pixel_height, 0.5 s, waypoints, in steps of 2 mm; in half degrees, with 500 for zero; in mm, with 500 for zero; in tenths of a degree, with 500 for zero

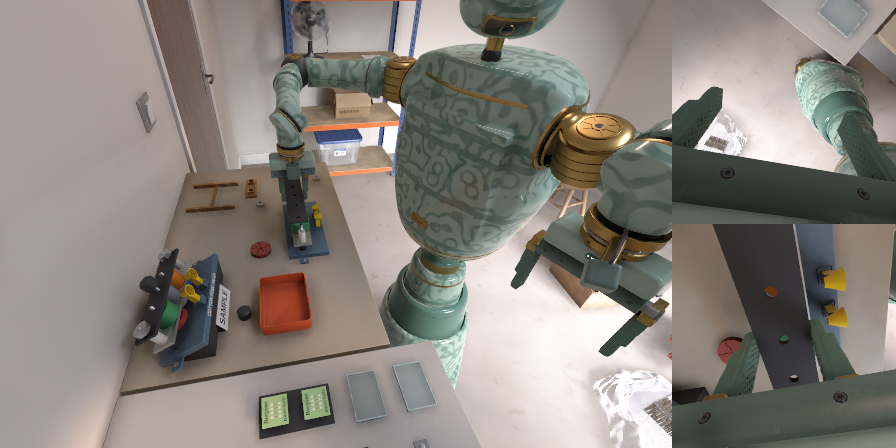R -106 502 736, 0 100 0, 98 0 20, 48. L 303 351 258, 0 100 0, -54 0 84, 110. Base. Camera 1528, 1 63 77, 100 -2 0

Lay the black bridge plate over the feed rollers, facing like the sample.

R296200504500500500490 L560308588 B500500500
